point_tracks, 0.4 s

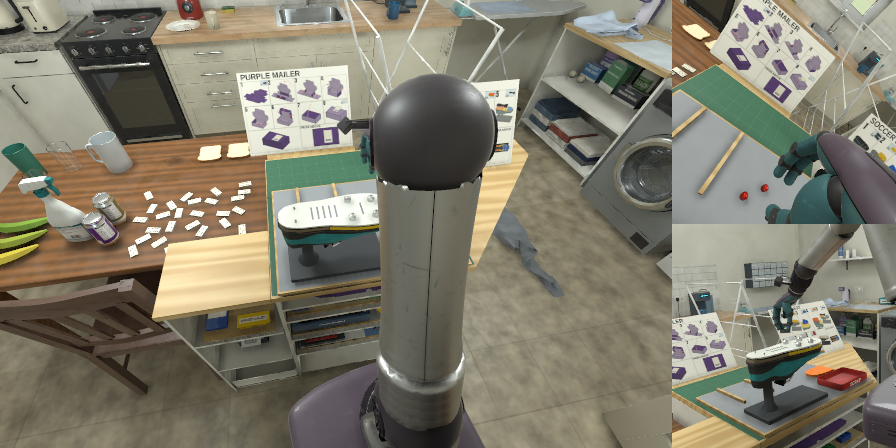R 89 -158 801, -1 66 75, -15 -74 65, 28, tips 15 25 124, 24 68 125, 6 68 125, -10 40 66, -21 39 60. Base. Camera 754, 0 -65 -76
0: (373.4, 121.1, 0.711)
1: (370.9, 168.6, 0.785)
2: (366.8, 157.3, 0.817)
3: (0.015, 0.025, 0.124)
4: (0.024, 0.068, 0.125)
5: (0.006, 0.068, 0.125)
6: (-0.010, 0.040, 0.066)
7: (-0.021, 0.039, 0.060)
base: (0.000, 0.000, 0.000)

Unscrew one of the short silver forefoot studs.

0: (369.6, 127.8, 0.677)
1: (361.1, 175.8, 0.754)
2: (369.3, 165.3, 0.781)
